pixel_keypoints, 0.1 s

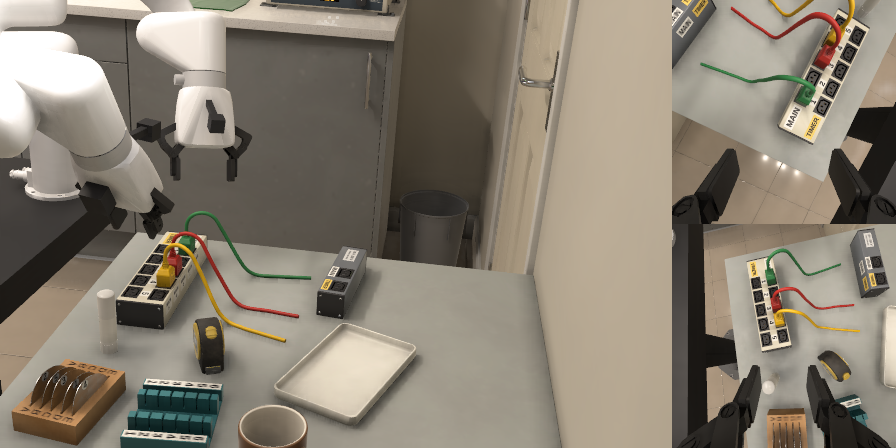R -281 -10 1194, 7 57 82, 94 23 -25, 49. L -233 -88 1514, -1 100 3, -93 0 -37, 89. Camera 711, 5 -91 -41

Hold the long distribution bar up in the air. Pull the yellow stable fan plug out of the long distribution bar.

R279433518284495518325508523 L364340506331439508392442497
